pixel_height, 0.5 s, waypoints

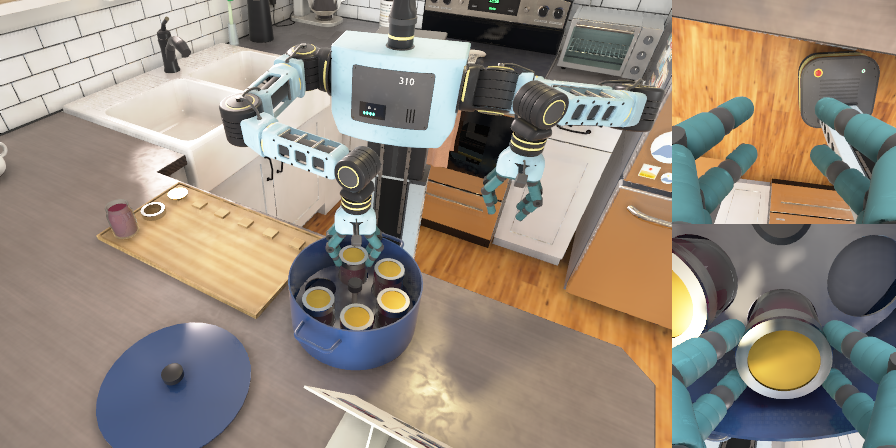R 42 649 682, 0 100 1, -100 0 0, 48, tips 20 -32 130, 19 33 131, -19 34 131, -19 -33 131. L 354 534 707, 0 100 0, -94 0 35, 38, tips 18 27 131, 19 -27 131, -19 -27 131, -19 27 131. Base. Camera 754, 0 64 77, 100 -1 0

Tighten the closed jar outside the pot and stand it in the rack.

R352247124500500500506t500497500i500503500m500502500r500498500 L506206219500500500499t500500500i500499500m500500500r500500500 B500500500
